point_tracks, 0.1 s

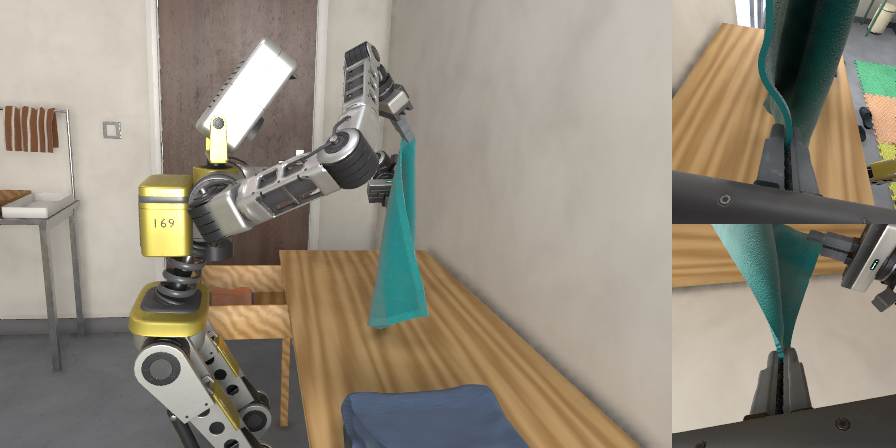R 164 -203 1165, 53 66 54, -43 -34 84, 3. L 155 -22 1329, 11 73 -67, -99 5 -11, 3. Base. Camera 1363, 5 -97 -24
0: (381.5, 93.3, 1.100)
1: (409.1, 135.8, 1.155)
2: (403.8, 133.8, 1.174)
10: (385.9, 183.7, 1.410)
11: (389.8, 215.0, 1.328)
12: (398.4, 214.5, 1.331)
base: (0.000, 0.000, 0.000)

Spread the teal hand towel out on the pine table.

0: (378.1, 94.7, 1.091)
1: (404.9, 136.5, 1.152)
2: (399.5, 134.8, 1.169)
10: (379.6, 175.7, 1.417)
11: (385.0, 208.7, 1.343)
12: (392.4, 208.0, 1.345)
